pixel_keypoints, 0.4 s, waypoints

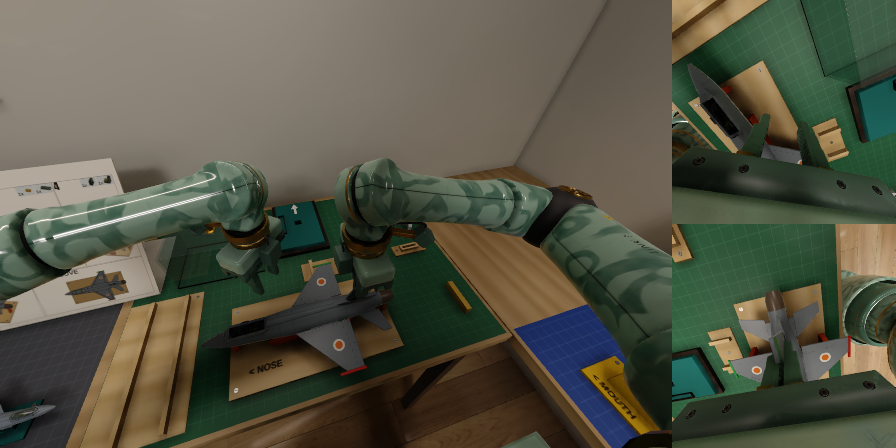R 44 117 431, 0 74 68, 28 65 -71, 3. L -138 107 464, 1 73 68, 40 -63 67, 39. Base. Camera 1288, 0 -73 -68

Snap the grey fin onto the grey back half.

R528531521521590511524602520 L414516500 B500500500
